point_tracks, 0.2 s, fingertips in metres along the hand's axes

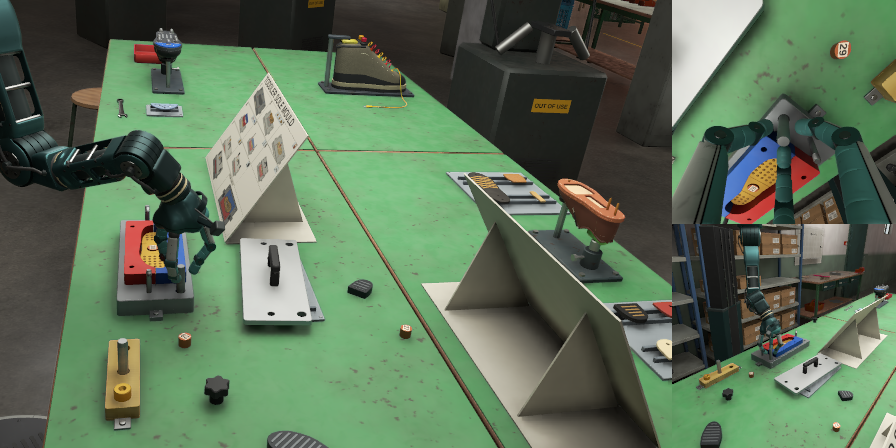R -291 83 1264, -11 89 44, -91 9 -41, 31, tips 0 -24 152, 21 12 153, -21 12 152. Base. Camera 746, 11 -89 -44
0: (180.1, 209.9, 1.211)
1: (192.9, 265.9, 1.275)
2: (165.7, 269.2, 1.254)
3 thumb: (0.000, -0.024, 0.152)
4 index: (0.021, 0.012, 0.153)
5 middle: (-0.021, 0.012, 0.152)
base: (0.000, 0.000, 0.000)

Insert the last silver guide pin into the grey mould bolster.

0: (177.4, 202.3, 1.199)
1: (192.5, 259.3, 1.263)
2: (163.8, 263.2, 1.240)
3 thumb: (0.000, -0.025, 0.152)
4 index: (0.022, 0.013, 0.153)
5 middle: (-0.022, 0.013, 0.152)
